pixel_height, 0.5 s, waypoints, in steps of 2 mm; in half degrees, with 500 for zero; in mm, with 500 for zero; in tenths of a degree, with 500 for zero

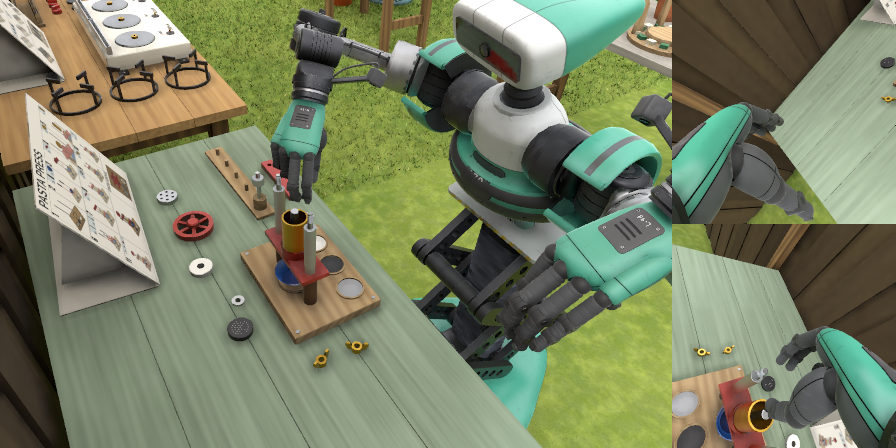R -31 541 699, 0 100 -3, -27 -3 -96, 44, tips 15 18 124, 24 76 125, 7 77 125, -10 40 65, -22 39 59. L 239 407 333, 0 100 0, 97 0 23, 96, tips 15 12 123, 21 -106 124, 4 -106 125, -13 -107 122, -28 -104 102. Base. Camera 1592, 2 67 74, 100 -3 0

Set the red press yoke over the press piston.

R294139531501500500501t500500500i500500500m500500500r500500501l500500500 L560307593500500500500 B500500500
